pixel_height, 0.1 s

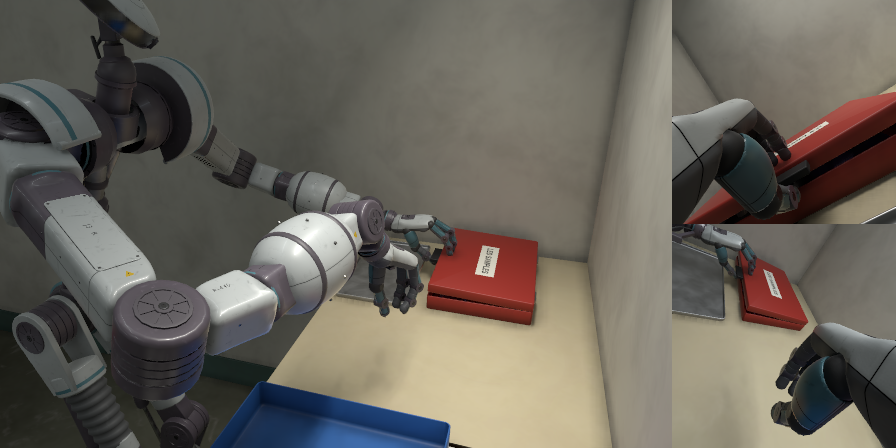R 117 621 1063, 0 100 0, 81 0 59, 20, tips 21 38 153, 30 78 155, 6 78 155. L 307 730 1541, 62 76 -21, -72 65 24, 38, tips 22 -28 153, 30 -85 155, 6 -88 154. Base. Camera 802, 0 38 92, 100 0 0

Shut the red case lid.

R391304181500500500501t500500500i500500500m500500500 L439254067500500502499t500499500i500501500m500500500 B500500500
